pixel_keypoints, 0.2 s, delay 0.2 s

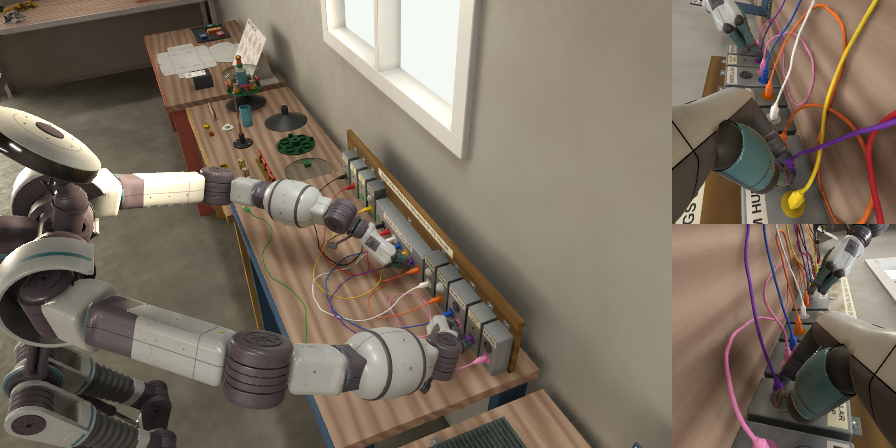R 339 305 1443, 74 26 62, -40 -56 72, 0, tips 23 46 152, 26 72 156, 9 56 79. L 214 117 1703, 73 29 62, -43 -50 75, 0, tips 18 -46 154, 26 -71 157, 9 -56 79. Base. Camera 1194, -7 -79 -61

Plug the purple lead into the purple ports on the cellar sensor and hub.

R597662500628675500624667500t500504499i500495499m500500500 L541539499564551500568557500t501495498i501505498m500500500 B501500500
